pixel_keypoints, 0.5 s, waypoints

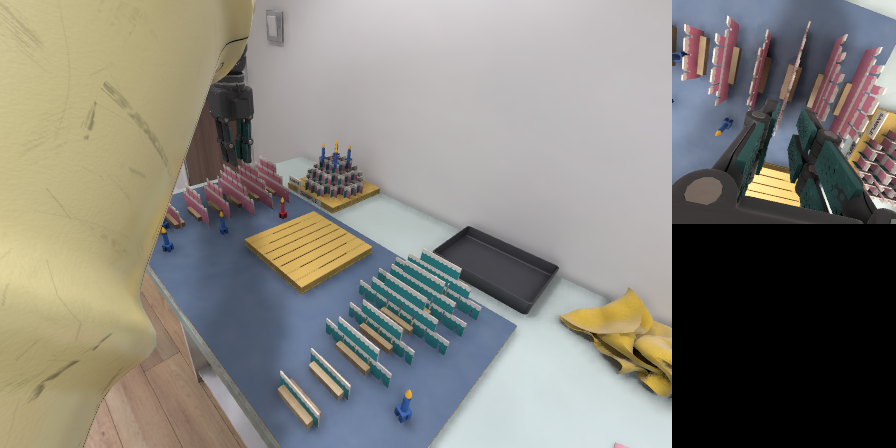R -230 -161 759, -6 85 53, 72 -33 61, 22. Camera 1229, 6 -85 -53

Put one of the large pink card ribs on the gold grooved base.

R397348543394426540409420539
